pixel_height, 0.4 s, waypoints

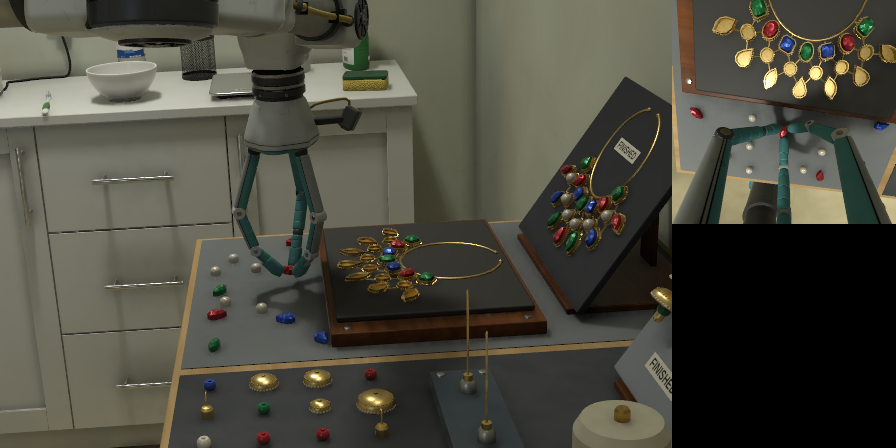R -74 462 1223, 0 100 0, -31 0 -95, 13, tips 0 -12 199, 11 7 199, -12 7 200. Base. Camera 489, -1 32 95, 100 4 0

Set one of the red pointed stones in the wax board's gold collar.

R346249063500423500498t500501500i498499500m501499499 B500500500
